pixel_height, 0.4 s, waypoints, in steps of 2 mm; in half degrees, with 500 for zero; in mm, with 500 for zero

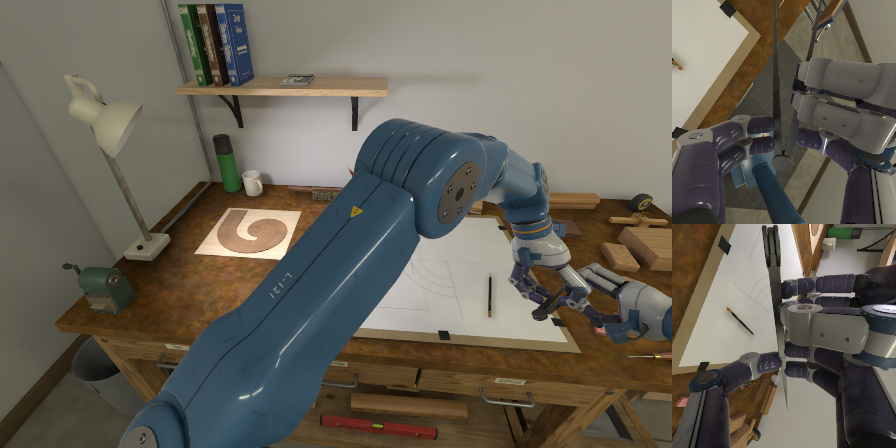R 439 443 398, -30 45 84, -36 -87 34, 0, tips 0 -10 128, 12 7 130, -12 7 130. L 397 454 375, 38 86 -34, 41 -48 -78, 20, tips 0 20 129, 12 -17 130, -12 -16 131. Camera 1601, -1 58 81, 100 2 0

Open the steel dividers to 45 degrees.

R569287579500500500500t500510494i500492495m500492496 L551302573500500500506t500504500i500496500m500496500
